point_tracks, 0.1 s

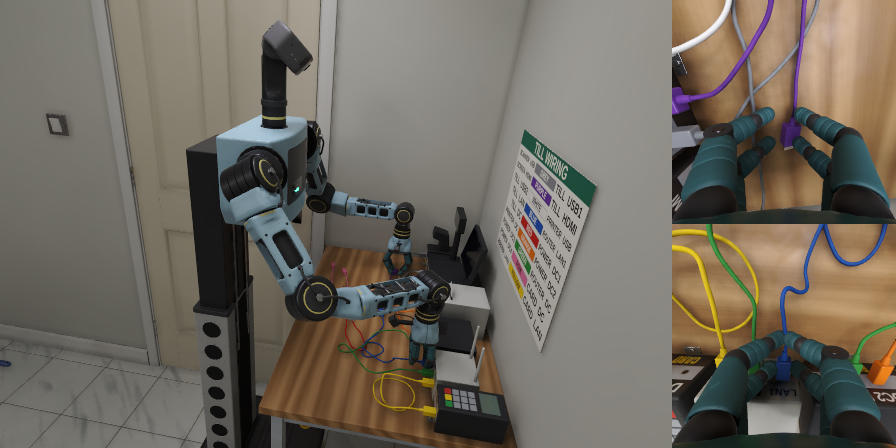R 216 353 1074, -5 91 41, 10 -40 91, 0, tips 19 -4 131, 19 5 131, -19 13 131, -19 -14 130. L 223 168 1526, -8 93 35, -95 -18 26, 19, tips 19 18 131, 19 -18 131, -19 -17 131, -19 18 131. Base. Camera 798, 6 -91 -41
0: (424.8, 321.1, 1.026)
1: (418.6, 361.6, 1.065)
2: (418.0, 356.2, 1.083)
3: (0.019, -0.004, 0.131)
4: (0.019, 0.005, 0.131)
5: (-0.019, 0.013, 0.131)
6: (-0.019, -0.014, 0.130)
10: (399.9, 238.7, 1.484)
11: (390.3, 267.5, 1.531)
12: (400.8, 269.7, 1.521)
13: (0.019, 0.018, 0.131)
14: (0.019, -0.018, 0.131)
15: (-0.019, -0.017, 0.131)
16: (-0.019, 0.018, 0.131)
base: (0.000, 0.000, 0.000)

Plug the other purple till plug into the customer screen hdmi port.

0: (427.5, 321.0, 1.024)
1: (421.7, 361.5, 1.064)
2: (421.1, 356.1, 1.082)
3: (0.019, 0.026, 0.110)
4: (0.019, -0.034, 0.098)
5: (-0.019, -0.028, 0.101)
6: (-0.019, 0.026, 0.102)
10: (400.4, 239.0, 1.484)
11: (390.7, 267.8, 1.531)
12: (401.2, 270.1, 1.521)
